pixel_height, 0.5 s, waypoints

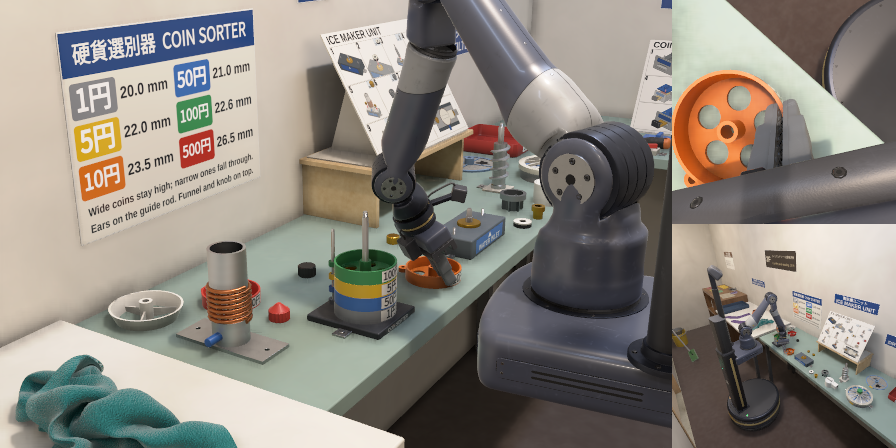R 186 564 1333, 44 87 20, 42 0 -91, 3. Base. Camera 586, 0 33 94, 100 1 0

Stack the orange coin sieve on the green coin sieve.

R446267037500499500497 B500500500
